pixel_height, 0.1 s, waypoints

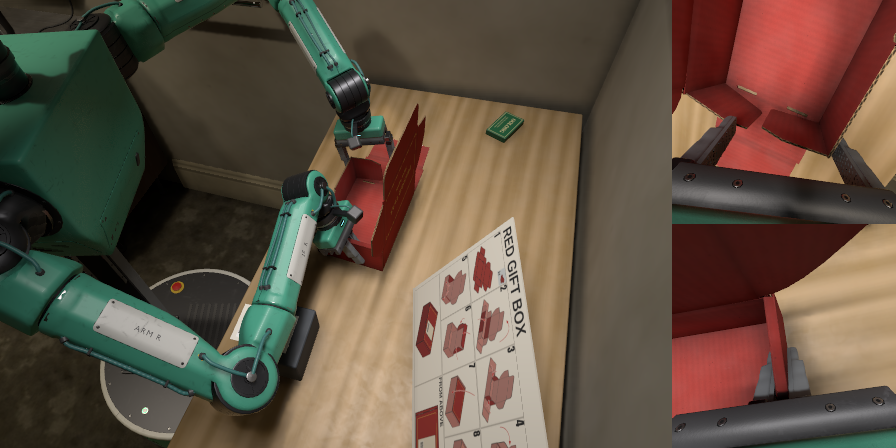R -21 873 563, 47 86 -19, -37 -1 -93, 9. L 13 833 806, 20 98 -4, -96 21 21, 104. Base. Camera 905, -7 80 60, 100 8 0

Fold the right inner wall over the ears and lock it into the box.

R359255030499499500496 L369164058500500500497 B500500500
